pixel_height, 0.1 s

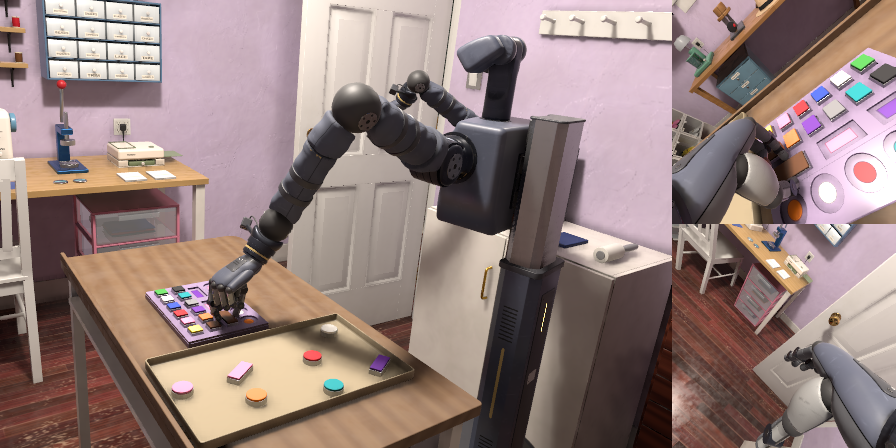R 186 303 1963, 0 100 0, -74 0 68, 96, tips 15 -12 123, 21 106 124, 4 106 125, -13 107 122, -28 104 102. L -190 583 1137, 1 100 0, 81 0 59, 15, tips 15 -25 124, 15 -66 125, 7 -45 63, -10 -42 56, -22 -42 51. Camera 616, 2 30 95, 100 -8 0

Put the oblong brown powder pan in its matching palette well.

R382136313500500500500 L226310040500500500504t500503500i500497499m500500500r500500500l500500500
